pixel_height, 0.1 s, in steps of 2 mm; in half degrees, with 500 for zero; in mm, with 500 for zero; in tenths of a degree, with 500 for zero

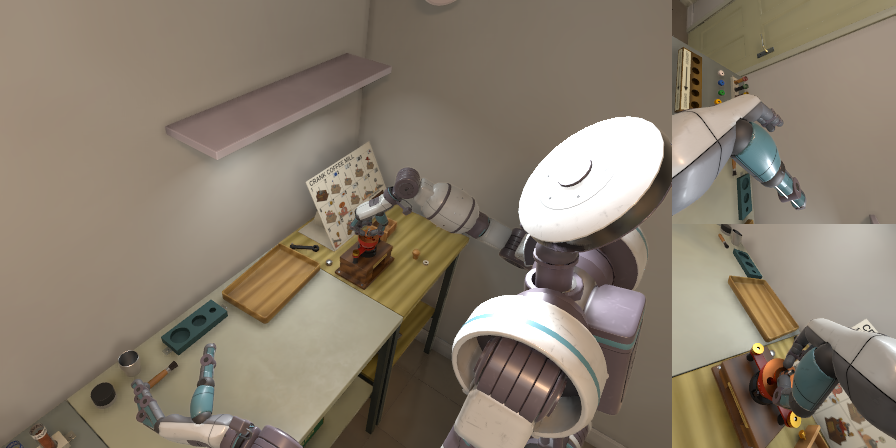R 158 1042 1231, 2 100 6, -100 2 5, 7, tips 26 39 133, 26 76 136, 9 56 78. L -266 750 476, -40 -11 91, 87 -36 34, 119, tips 21 14 152, 30 -130 154, 6 -130 154. Base. Camera 2001, 3 63 78, 100 -4 0

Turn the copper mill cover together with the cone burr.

R367234480500484500493t500506498i502489494m500500500 L175370626 B500500500
